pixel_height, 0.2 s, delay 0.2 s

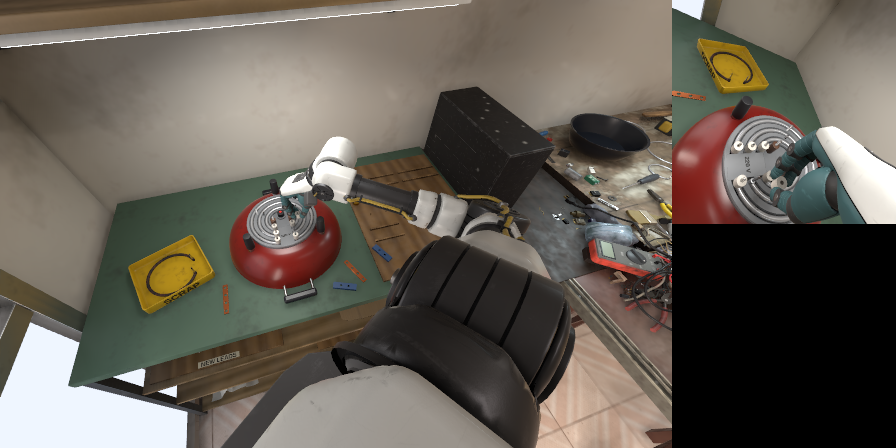R -100 558 488, 0 100 1, -94 0 35, 6, tips 15 37 124, 24 58 126, 6 59 125, -10 41 59, -22 41 54. Base. Head -51 51. Camera 732, 0 78 63, 100 0 0

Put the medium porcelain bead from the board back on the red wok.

R292217165500463500494t501505499i499496499m500499499r500500501l500500500 B500500500
